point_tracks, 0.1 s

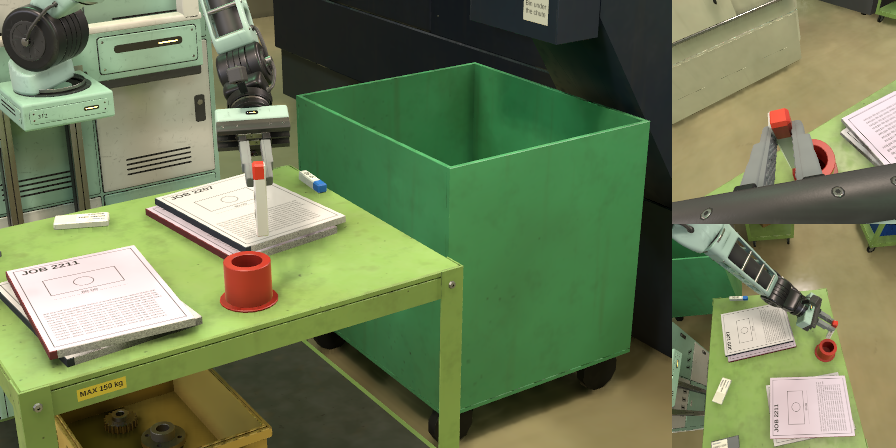R -114 -71 1662, 14 79 -60, -99 8 -13, 17. Camera 1645, -2 -92 -39
0: (250.0, 116.0, 1.733)
1: (270.5, 174.2, 1.664)
2: (245.6, 176.1, 1.659)

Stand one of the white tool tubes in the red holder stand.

0: (237.3, 124.2, 1.716)
1: (251.7, 183.8, 1.646)
2: (238.1, 184.9, 1.643)
